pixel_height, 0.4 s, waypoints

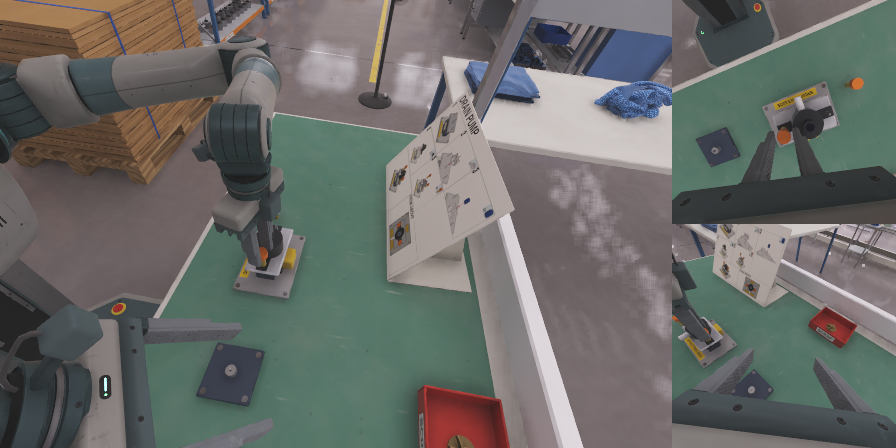R -81 404 102, 63 71 32, 46 0 -89, 110. L -106 484 344, 0 100 0, 38 0 93, 32. Base. Camera 590, 6 75 66, 100 -8 0

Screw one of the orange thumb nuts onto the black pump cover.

R242375187 L259251106500378500500 B500500500
